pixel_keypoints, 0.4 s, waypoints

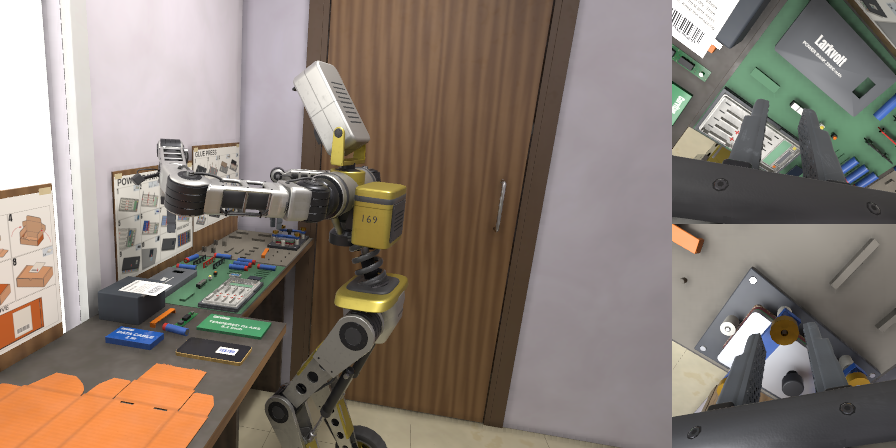R -249 5 1809, -7 97 23, -68 -21 71, 34. L -454 7 1209, -7 97 22, -30 -24 93, 27. Base. Camera 515, 7 -97 -23

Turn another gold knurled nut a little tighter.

R440464503443509503436504502 L335438500 B500500500
